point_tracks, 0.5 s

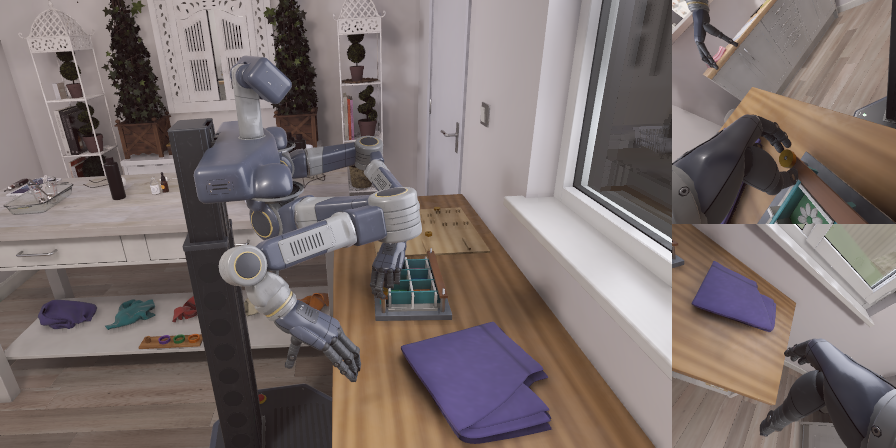R -26 252 817, 6 92 40, 99 1 -15, 96, tips 15 -12 123, 21 106 124, 4 106 125, -13 107 122, -28 104 102. L 129 179 1239, 5 93 37, 46 -35 81, 32, tips 15 -23 124, 24 -70 125, 7 -70 125, -10 -41 65, -22 -40 58. Base. Camera 755, -5 -92 -40
0: (315.6, 307.0, 0.769)
1: (289.1, 361.4, 0.825)
2: (352.5, 364.9, 0.808)
3: (0.015, -0.012, 0.123)
4: (0.021, 0.106, 0.124)
5: (0.004, 0.106, 0.125)
6: (-0.013, 0.107, 0.122)
7: (-0.028, 0.104, 0.102)
10: (382.0, 248.8, 1.194)
11: (385.9, 284.2, 1.260)
12: (378.7, 293.1, 1.218)
13: (0.015, -0.023, 0.124)
14: (0.024, -0.070, 0.125)
15: (0.007, -0.070, 0.125)
16: (-0.010, -0.041, 0.065)
17: (-0.022, -0.040, 0.058)
base: (0.000, 0.000, 0.000)

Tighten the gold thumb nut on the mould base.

0: (315.6, 306.8, 0.768)
1: (289.0, 361.3, 0.825)
2: (352.5, 364.7, 0.807)
10: (381.1, 248.1, 1.196)
11: (382.7, 283.7, 1.262)
12: (381.1, 293.0, 1.215)
16: (-0.010, -0.041, 0.066)
17: (-0.021, -0.039, 0.060)
